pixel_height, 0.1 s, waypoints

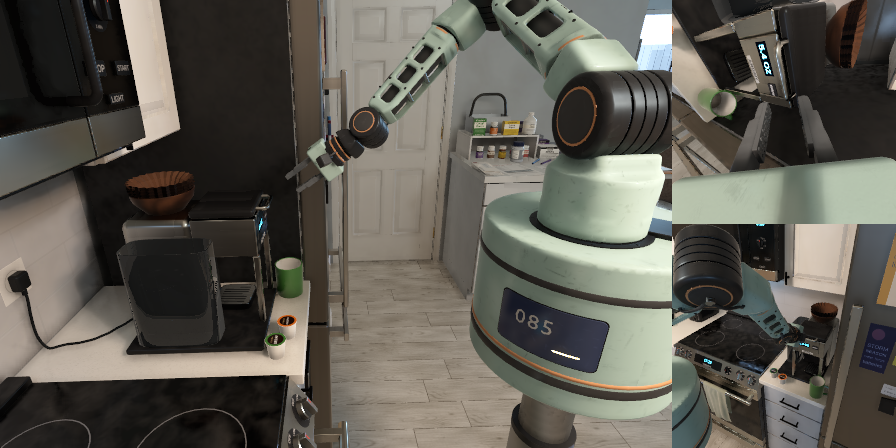R -115 272 926, -81 58 4, -58 -81 -1, 30. Camera 626, -1 38 93, 100 2 0

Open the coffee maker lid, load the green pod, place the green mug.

R286189342496494511500
